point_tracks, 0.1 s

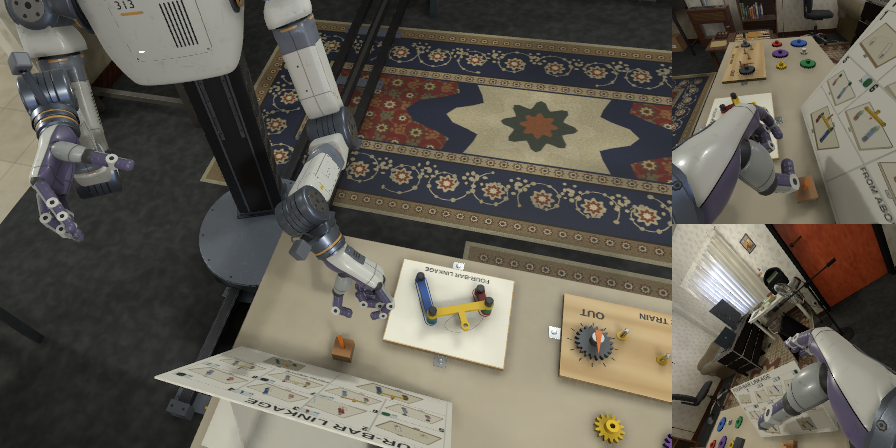R -334 -41 705, 87 46 -17, -49 78 -40, 96, tips 15 -12 123, 21 106 124, 4 106 125, -13 107 122, -28 104 102. L 45 170 898, 1 93 36, -99 -5 16, 18, tips 17 -24 106, 17 -70 108, 6 -44 74, -10 -40 66, -21 -39 60. Base. Camera 949, -10 -57 -82
0: (31.4, 156.6, 0.725)
1: (124.1, 163.6, 0.728)
2: (68.4, 226.0, 0.682)
3: (0.015, -0.012, 0.123)
4: (0.021, 0.106, 0.124)
5: (0.004, 0.106, 0.125)
6: (-0.013, 0.107, 0.122)
7: (-0.028, 0.104, 0.102)
10: (360.7, 257.5, 0.854)
11: (349.9, 317.4, 0.901)
12: (370.8, 319.0, 0.895)
13: (0.017, -0.024, 0.106)
14: (0.017, -0.070, 0.108)
15: (0.006, -0.044, 0.074)
16: (-0.010, -0.040, 0.066)
17: (-0.021, -0.039, 0.060)
base: (0.000, 0.000, 0.000)

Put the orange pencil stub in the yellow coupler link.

0: (31.4, 156.7, 0.725)
1: (124.0, 163.7, 0.728)
2: (68.4, 226.0, 0.682)
10: (345.7, 263.5, 0.855)
11: (335.3, 323.0, 0.902)
12: (356.8, 324.8, 0.896)
13: (0.017, -0.022, 0.106)
14: (0.017, -0.068, 0.107)
17: (-0.021, -0.039, 0.059)
